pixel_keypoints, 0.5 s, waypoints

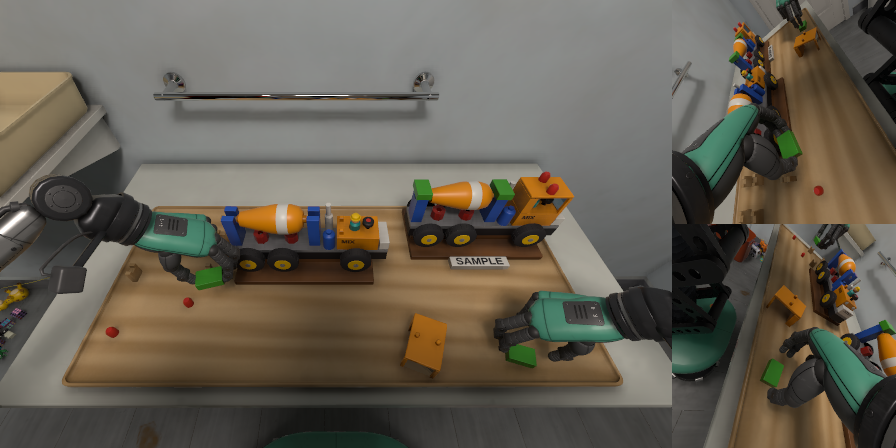R 315 203 489, 1 65 76, -96 -22 19, 61, tips 15 9 124, 24 84 126, 6 85 125, -10 40 66, -22 39 59. L -213 85 502, -1 64 77, -97 18 -16, 37, tips 15 -21 124, 23 -73 125, 6 -73 125, -10 -43 56, -22 -42 51. Base. Head 0 43. Camera 1294, 0 -64 -77

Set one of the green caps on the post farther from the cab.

R735639499718695499665673500t500500500i500500500m500500500r500500500l500500500 L335429419355529419377503447t502471491i498517496m500515495r500501500l500500500 B500501500 E500500
